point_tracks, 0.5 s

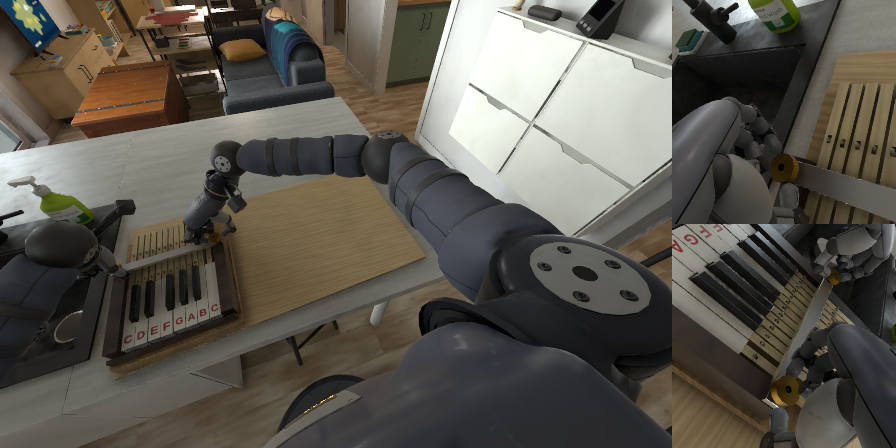R -298 37 618, 1 61 79, -89 36 -27, 18, tips 17 24 106, 17 70 107, 6 43 74, -10 40 66, -21 39 59. L -499 105 563, 0 61 80, 91 33 -25, 18, tips 17 -24 106, 17 -69 107, 7 -44 74, -10 -40 66, -21 -39 60. Base. Camera 1496, 0 -62 -79
0: (193.4, 205.8, 0.523)
1: (223.1, 235.2, 0.623)
2: (207.6, 240.9, 0.613)
3: (0.017, 0.024, 0.106)
4: (0.017, 0.070, 0.107)
5: (0.006, 0.043, 0.074)
6: (-0.010, 0.040, 0.066)
7: (-0.021, 0.039, 0.059)
10: (69.9, 240.3, 0.467)
11: (120.7, 272.5, 0.558)
12: (109.2, 266.3, 0.568)
13: (0.017, -0.024, 0.106)
14: (0.017, -0.069, 0.107)
15: (0.007, -0.044, 0.074)
16: (-0.010, -0.040, 0.066)
17: (-0.021, -0.039, 0.060)
base: (0.000, 0.000, 0.000)

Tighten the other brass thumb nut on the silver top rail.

0: (192.5, 206.4, 0.523)
1: (218.7, 234.0, 0.626)
2: (210.2, 243.2, 0.609)
3: (0.017, 0.029, 0.106)
4: (0.017, 0.065, 0.107)
5: (0.007, 0.043, 0.074)
7: (-0.021, 0.038, 0.059)
10: (72.3, 239.8, 0.470)
11: (123.5, 268.3, 0.566)
12: (108.9, 271.0, 0.562)
13: (0.017, -0.029, 0.107)
14: (0.018, -0.064, 0.107)
15: (0.007, -0.043, 0.074)
